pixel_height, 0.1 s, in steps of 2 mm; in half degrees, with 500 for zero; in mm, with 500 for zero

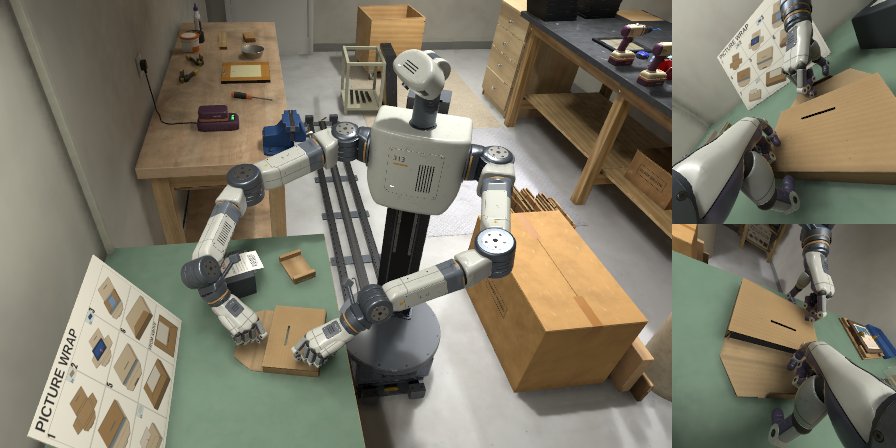R -197 1013 743, -1 100 0, 87 1 -49, 39, tips 14 6 109, 16 78 108, 6 43 74, -10 40 66, -21 39 59. L -22 1005 674, -23 97 -9, 89 25 38, 30, tips 16 -16 107, 16 -78 107, 6 -44 74, -10 -41 66, -21 -39 60. Camera 1900, 2 64 77, 100 -4 0

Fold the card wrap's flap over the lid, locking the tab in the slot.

R244329449497503495492t502508499i500500500m500500500r500500500l500500500 L312360442501500497502t500501500i499497503m500500500r500500500l501500500
